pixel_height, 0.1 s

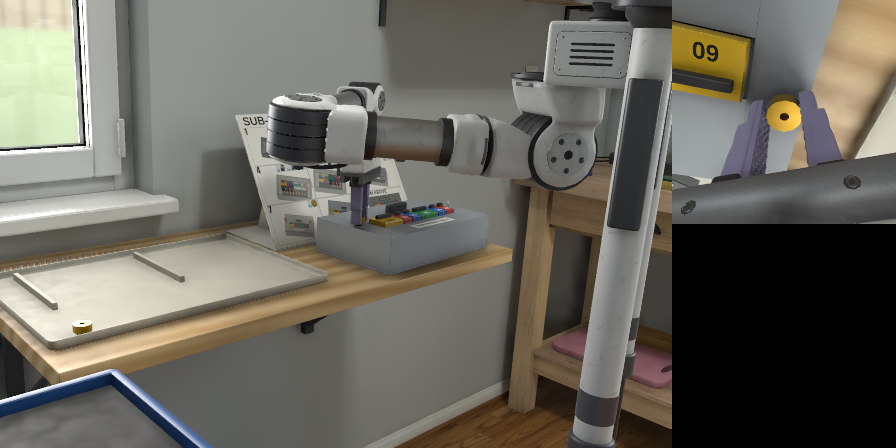R 56 312 1311, 0 100 -1, -35 -1 -94, 25. Base. Camera 407, 1 24 97, 100 -4 0

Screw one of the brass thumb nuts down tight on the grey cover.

R357215094500558500495 B500500500
